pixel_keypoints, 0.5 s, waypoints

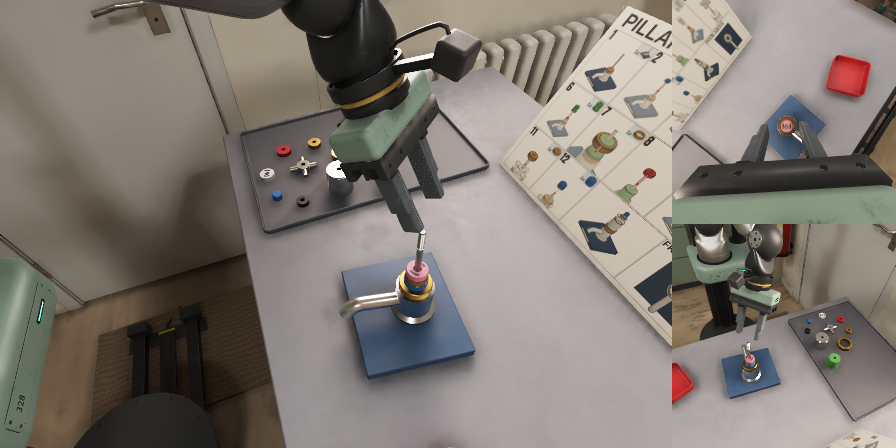R 90 -21 400, 45 73 51, -53 68 -51, 43. Base. Camera 530, -9 -64 -76

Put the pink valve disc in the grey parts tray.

R545409633595505609573561617 B500500500
